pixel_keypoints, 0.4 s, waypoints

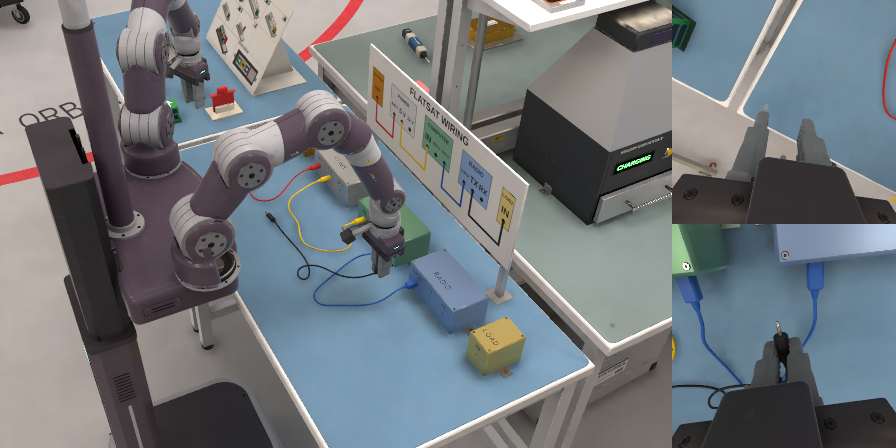R 103 102 1777, -2 74 68, 54 58 -61, 12. L -387 -338 2116, -1 74 67, 76 44 -48, 32. Base. Camera 1349, 1 -74 -67

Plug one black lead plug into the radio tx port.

R560524499555576497560584501 L354257500 B500500500
